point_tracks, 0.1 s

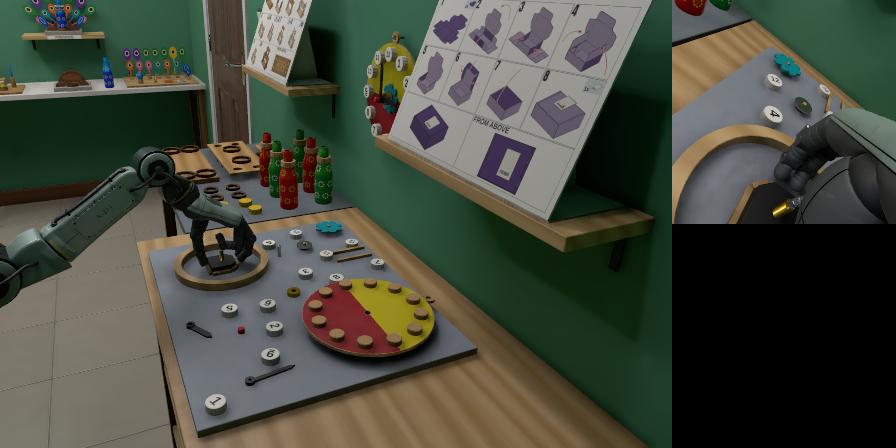R -256 71 1198, -2 91 41, 91 -15 38, 62, tips 20 15 149, 31 97 150, 8 97 150, -13 49 79. Base. Camera 610, 2 -91 -42
0: (217.2, 205.1, 1.148)
1: (202.6, 257.7, 1.182)
2: (239.1, 251.3, 1.213)
3: (0.020, 0.015, 0.149)
4: (0.031, 0.097, 0.150)
5: (0.008, 0.097, 0.150)
6: (-0.013, 0.049, 0.079)
base: (0.000, 0.000, 0.000)

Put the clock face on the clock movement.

0: (216.6, 198.0, 1.141)
1: (202.1, 251.2, 1.175)
2: (238.7, 244.9, 1.206)
5: (0.008, 0.096, 0.150)
